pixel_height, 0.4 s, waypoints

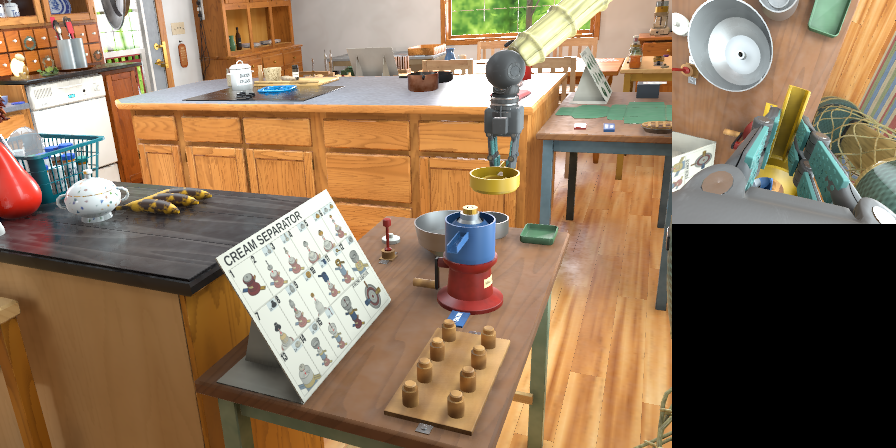R 370 399 1424, 0 100 0, 89 0 -45, 21. Base. Camera 668, -2 34 94, 100 7 0

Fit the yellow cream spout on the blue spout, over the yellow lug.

R485152322500499500479 B500500500
